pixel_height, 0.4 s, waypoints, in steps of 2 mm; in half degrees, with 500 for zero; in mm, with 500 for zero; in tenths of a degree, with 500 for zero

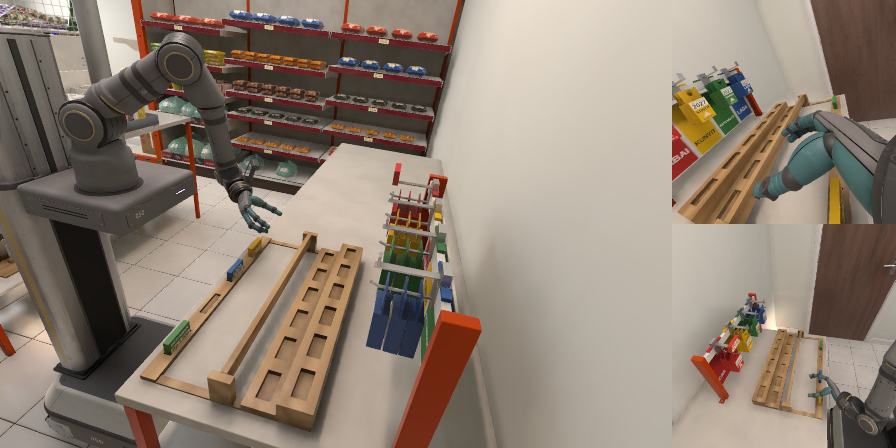R -122 413 738, 91 37 -21, -23 0 -97, 71, tips 13 -3 104, 18 81 106, 3 81 105. Base. Camera 1313, 5 48 87, 99 -11 0

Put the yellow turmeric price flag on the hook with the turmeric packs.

R251236416500500500501t500500500i500501500m500501500 B500500500
